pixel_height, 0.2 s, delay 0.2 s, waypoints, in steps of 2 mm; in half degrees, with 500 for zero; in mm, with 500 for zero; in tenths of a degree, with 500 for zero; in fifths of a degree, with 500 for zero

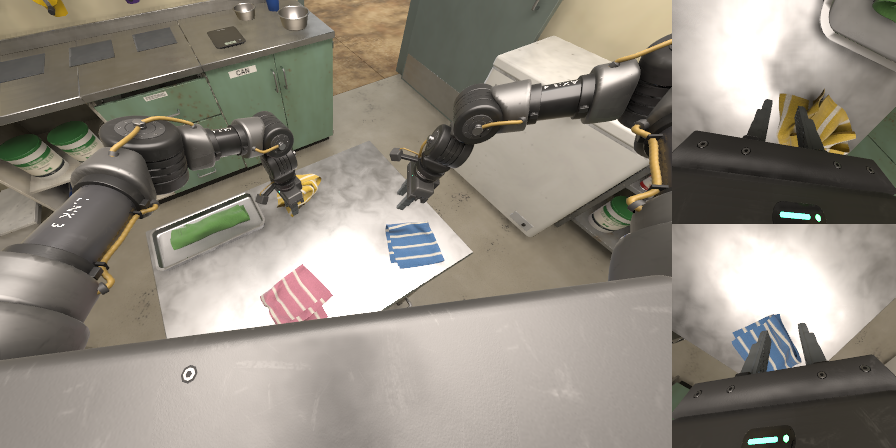R 193 550 400, -22 97 6, 15 -3 99, 39. L -142 649 436, 0 100 -1, -61 0 79, 33. Base. Head -7 60. Camera 1536, 1 87 50, 100 -1 0

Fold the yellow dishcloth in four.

R401198493 L292208436501502500500 B500500500
